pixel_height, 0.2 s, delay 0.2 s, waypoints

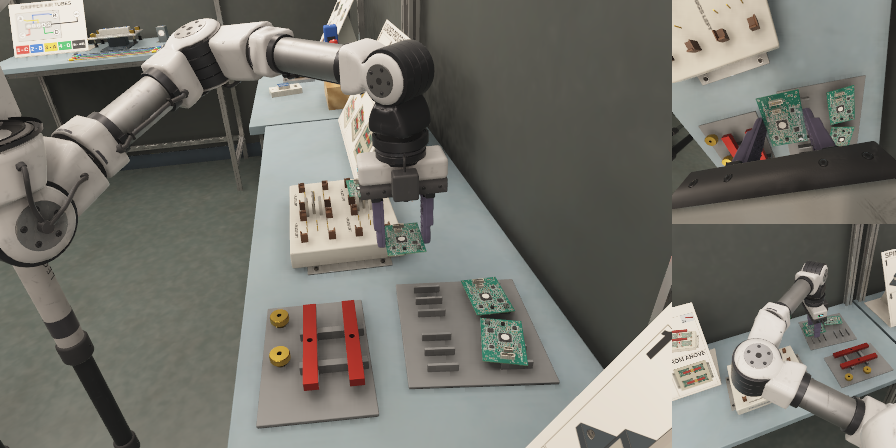R 65 369 570, 2 100 0, 100 -2 2, 51. Base. Camera 474, -4 52 86, 100 8 0

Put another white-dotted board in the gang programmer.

R350208106500501500493 B499500500
